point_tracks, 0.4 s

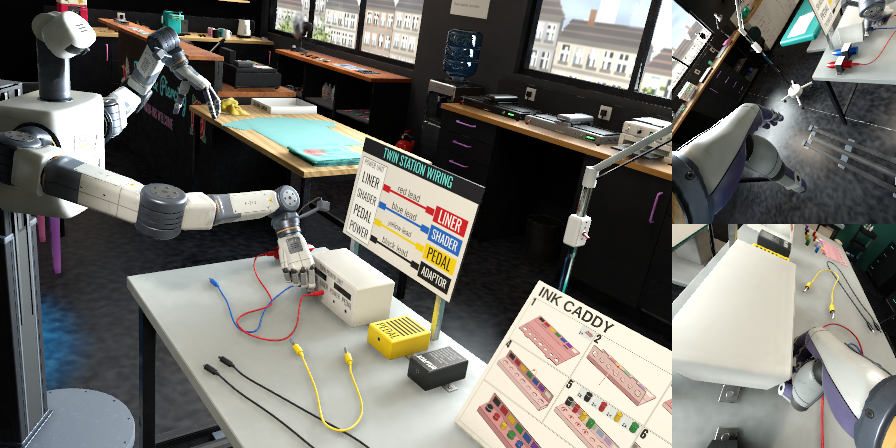R -70 158 1565, 10 87 48, 29 43 -85, 0, tips 12 36 105, 19 55 108, 7 45 63, -10 43 56, -22 41 51. L -422 -335 1906, -11 93 35, -99 -12 2, 96, tips 15 12 123, 21 -106 124, 4 -106 125, -13 -107 122, -28 -104 102. Base. Camera 726, 11 -93 -35
0: (300.2, 245.6, 1.508)
1: (305.5, 285.1, 1.574)
2: (307.6, 289.3, 1.557)
3: (0.012, 0.036, 0.105)
4: (0.019, 0.055, 0.108)
5: (0.007, 0.045, 0.063)
6: (-0.010, 0.043, 0.056)
7: (-0.022, 0.041, 0.051)
10: (195.6, 71.1, 1.864)
11: (175.4, 109.4, 1.907)
12: (213.5, 113.9, 1.905)
13: (0.015, 0.012, 0.123)
14: (0.021, -0.106, 0.124)
15: (0.004, -0.106, 0.125)
16: (-0.013, -0.107, 0.122)
17: (-0.028, -0.104, 0.102)
base: (0.000, 0.000, 0.000)

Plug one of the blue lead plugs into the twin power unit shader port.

0: (299.5, 245.2, 1.506)
1: (303.9, 284.7, 1.572)
2: (306.4, 288.8, 1.556)
3: (0.018, 0.052, 0.096)
4: (0.022, 0.039, 0.098)
6: (-0.010, 0.044, 0.055)
7: (-0.021, 0.041, 0.052)
10: (195.2, 71.0, 1.864)
11: (175.1, 109.2, 1.908)
12: (213.2, 113.7, 1.905)
